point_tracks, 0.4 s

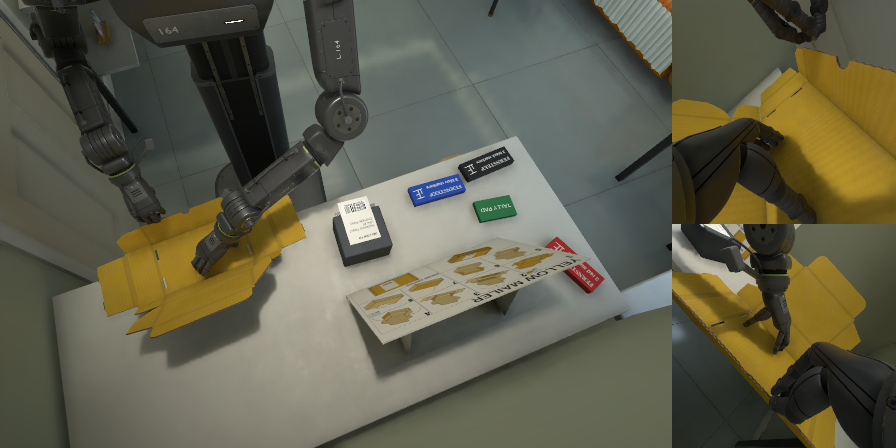R -419 -25 975, 0 39 92, 53 78 -33, 0, tips 13 25 103, 17 35 103, 3 37 103, -10 40 102, -23 41 92. L -298 76 1016, -3 40 91, 85 -46 23, 81, tips 13 11 103, 18 -89 104, 3 -89 105, -11 -91 102, -24 -88 86. Base. Camera 1740, 0 -39 -92
0: (138.4, 189.2, 0.864)
1: (158.9, 209.4, 0.978)
2: (162.1, 215.8, 0.971)
3: (0.013, 0.025, 0.103)
4: (0.017, 0.035, 0.103)
5: (0.003, 0.037, 0.103)
6: (-0.010, 0.040, 0.102)
7: (-0.023, 0.041, 0.092)
10: (203.2, 235.2, 0.906)
11: (234.3, 243.7, 1.028)
12: (197.1, 263.0, 1.004)
13: (0.013, 0.011, 0.103)
14: (0.018, -0.089, 0.104)
15: (0.003, -0.089, 0.105)
16: (-0.011, -0.091, 0.102)
17: (-0.024, -0.088, 0.086)
base: (0.000, 0.000, 0.000)

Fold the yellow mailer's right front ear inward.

0: (105.2, 176.0, 0.864)
1: (126.1, 194.6, 0.981)
2: (136.6, 206.9, 0.968)
3: (0.013, 0.016, 0.105)
4: (0.018, 0.057, 0.106)
5: (0.003, 0.057, 0.105)
6: (-0.010, 0.057, 0.102)
7: (-0.024, 0.055, 0.092)
10: (203.4, 237.3, 0.915)
11: (235.4, 244.3, 1.036)
12: (199.3, 263.9, 1.016)
13: (0.012, 0.008, 0.103)
15: (0.005, -0.093, 0.107)
16: (-0.011, -0.090, 0.102)
